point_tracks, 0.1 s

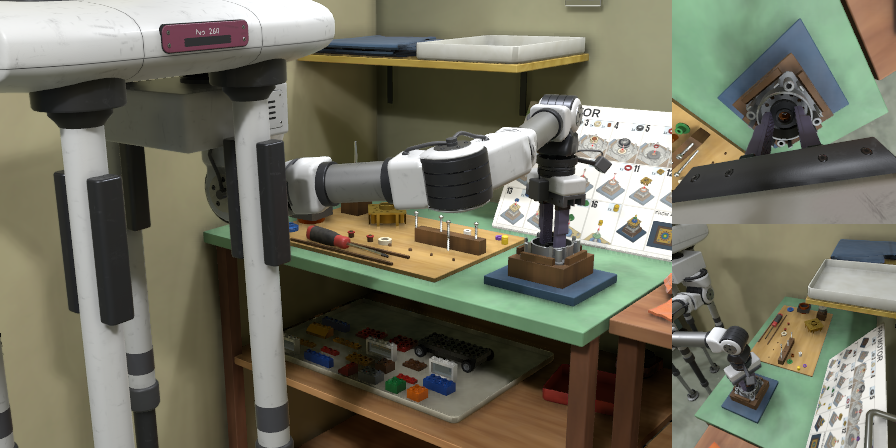R 384 28 1527, 2 96 26, 36 24 -90, 30. Base. Camera 1309, -2 -96 -27
0: (555.1, 172.5, 1.495)
1: (543.3, 235.2, 1.549)
2: (560.1, 242.6, 1.504)
base: (0.000, 0.000, 0.000)

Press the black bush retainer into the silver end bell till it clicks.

0: (555.3, 172.3, 1.495)
1: (542.1, 234.5, 1.553)
2: (561.4, 242.9, 1.501)
